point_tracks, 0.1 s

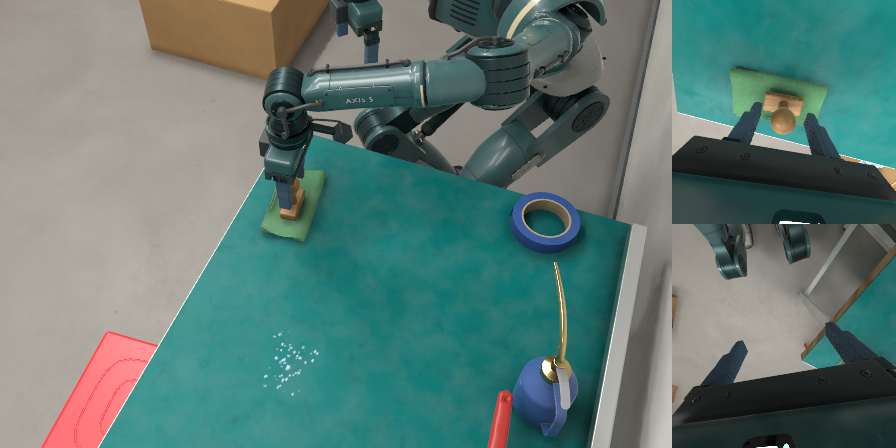R 36 -320 1351, 0 60 80, 40 73 -55, 110. L -74 -63 1240, -1 60 80, -26 77 -58, 60. Camera 1014, 0 -60 -80
0: (356.1, -8.4, 1.255)
1: (340.3, 26.8, 1.386)
2: (370.0, 69.6, 1.315)
10: (287.6, 135.6, 1.144)
11: (283.4, 203.6, 1.216)
12: (297.7, 168.3, 1.263)

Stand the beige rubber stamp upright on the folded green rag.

0: (356.1, -8.3, 1.255)
1: (340.3, 26.9, 1.387)
2: (370.0, 69.6, 1.315)
10: (287.5, 134.7, 1.142)
11: (283.3, 202.8, 1.215)
12: (297.7, 167.5, 1.261)
